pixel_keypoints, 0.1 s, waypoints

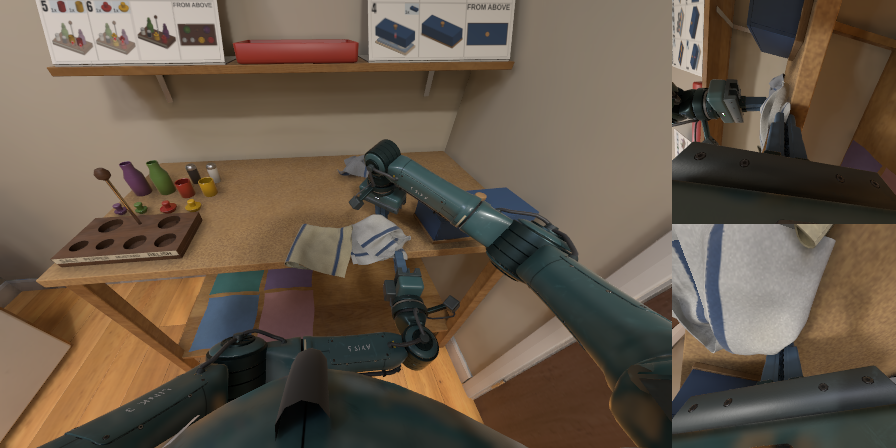R 133 -19 645, 16 59 79, -77 -43 48, 3. L 156 84 560, 5 -66 75, 1 75 66, 3. Base. Head -6 41. Camera 476, 0 -75 -66

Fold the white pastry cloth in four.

R545445500547490504542487497 L571614499560552495562546503 B500501500 E501500
